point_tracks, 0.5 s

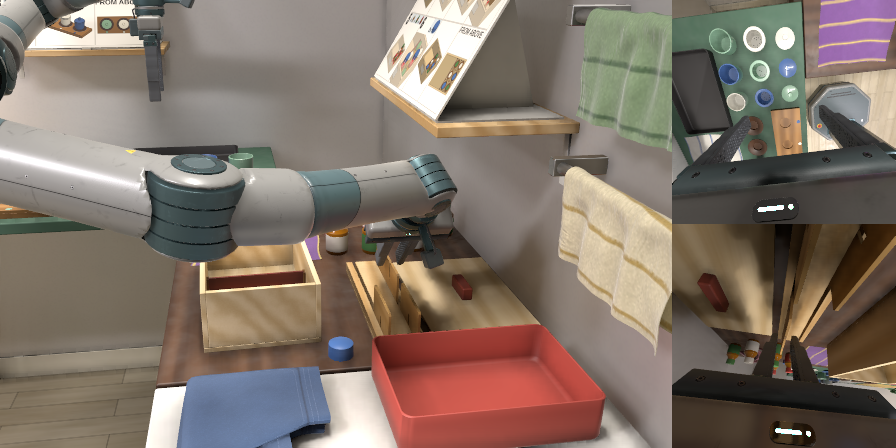R 93 56 1160, -11 42 90, -99 6 -15, 24. L -409 -304 1546, 0 94 35, 19 34 -92, 128. Base. Camera 532, 0 -94 -35
0: (403.4, 226.5, 1.052)
1: (401.7, 254.7, 1.163)
2: (376.8, 256.3, 1.157)
10: (151.0, 35.4, 1.504)
11: (154.0, 95.3, 1.478)
12: (157.4, 84.7, 1.614)
base: (0.000, 0.000, 0.000)

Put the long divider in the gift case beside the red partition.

0: (399.4, 232.4, 1.075)
1: (395.1, 259.8, 1.185)
2: (377.4, 260.8, 1.181)
10: (150.8, 35.3, 1.504)
11: (153.9, 95.3, 1.478)
12: (157.2, 84.6, 1.614)
base: (0.000, 0.000, 0.001)
